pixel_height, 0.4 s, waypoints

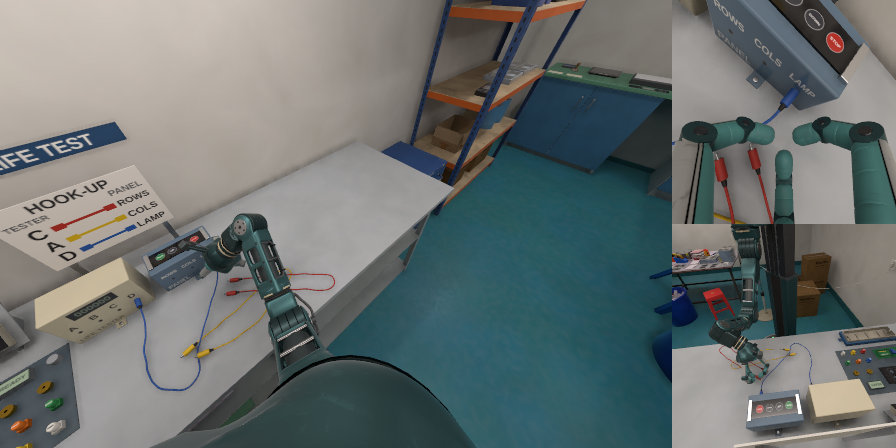R -365 601 394, -50 79 35, 55 -3 84, 22, tips 0 -20 137, 16 9 136, -17 10 136. Base. Camera 682, 0 74 68, 100 0 0

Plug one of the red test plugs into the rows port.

R231264064454531505501t500500500i500500500m500500500 B500500500
